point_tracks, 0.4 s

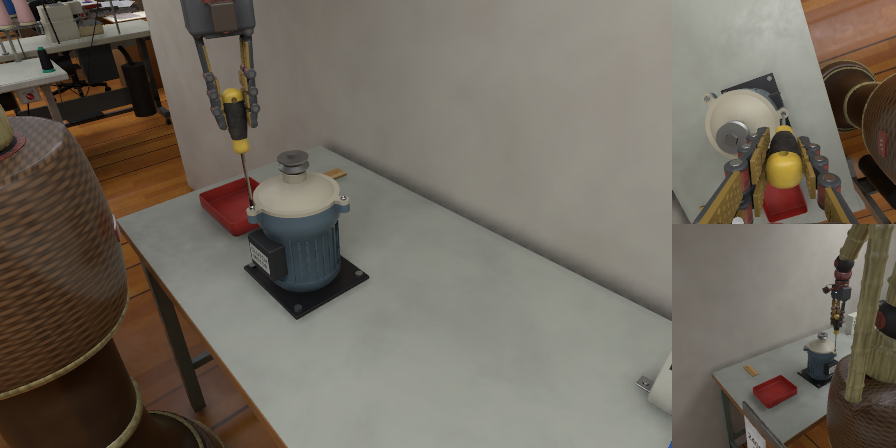R -156 -172 731, 4 83 55, -93 24 -29, 31. Base. Camera 623, -5 -83 -55
0: (220.6, 30.5, 0.664)
1: (250.4, 109.4, 0.738)
2: (218.0, 115.0, 0.723)
base: (0.000, 0.000, 0.000)

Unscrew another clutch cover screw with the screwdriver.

0: (218.9, 32.2, 0.662)
1: (235.3, 111.8, 0.736)
2: (230.2, 116.5, 0.720)
